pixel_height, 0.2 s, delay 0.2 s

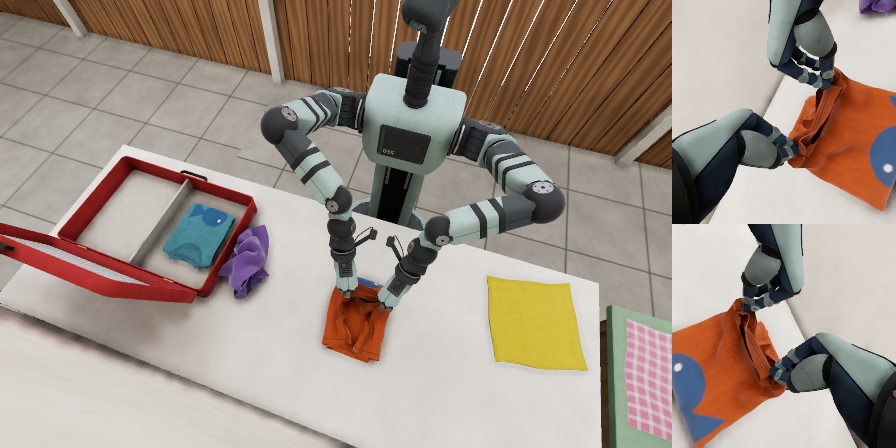R 36 937 320, 1 100 0, 10 0 -100, 0, tips 11 37 103, 17 39 104, 2 47 106, -11 38 102. L 131 938 283, 0 100 0, 65 0 76, 0, tips 10 -37 103, 17 -36 103, 3 -45 105, -11 -38 102. Base. Camera 1082, 0 87 48, 100 0 0

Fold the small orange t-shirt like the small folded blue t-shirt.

R349285146500500500500t505520490i499489495m501492495r500500500 L384298145500500500500t505481490i499509495m501508497r500499500 B512501500
